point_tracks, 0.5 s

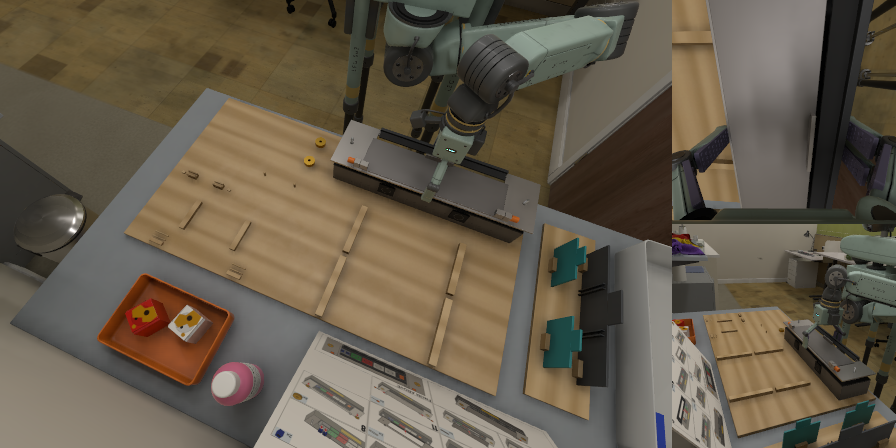R 205 -102 662, -6 47 88, 38 -80 46, 119. Base. Camera 624, 4 -42 -90
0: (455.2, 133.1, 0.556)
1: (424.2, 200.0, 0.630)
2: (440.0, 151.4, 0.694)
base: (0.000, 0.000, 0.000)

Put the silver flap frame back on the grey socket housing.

0: (455.1, 133.0, 0.556)
1: (424.1, 200.1, 0.629)
2: (440.1, 151.3, 0.694)
